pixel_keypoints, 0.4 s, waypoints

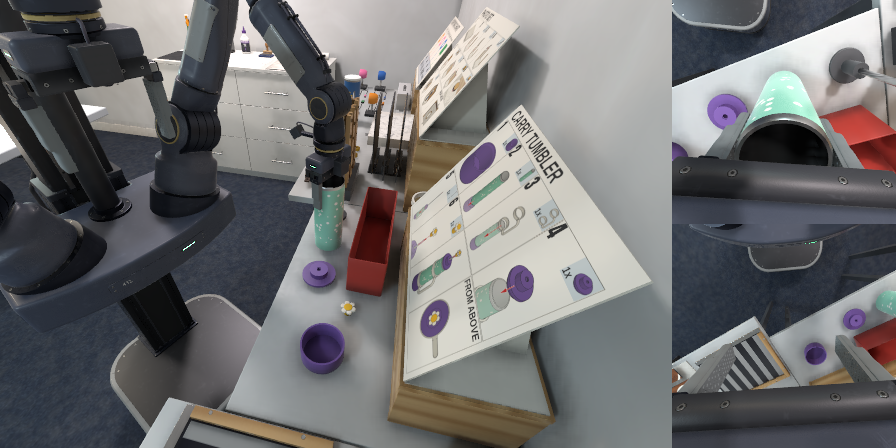R -270 -102 384, -3 77 64, 60 -50 63, 110. L -18 -68 751, -3 76 64, 60 -50 62, 72. Base. Camera 1388, 3 -77 -64

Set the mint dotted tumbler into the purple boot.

R236211501 L487371422498434429476457432 B500500500
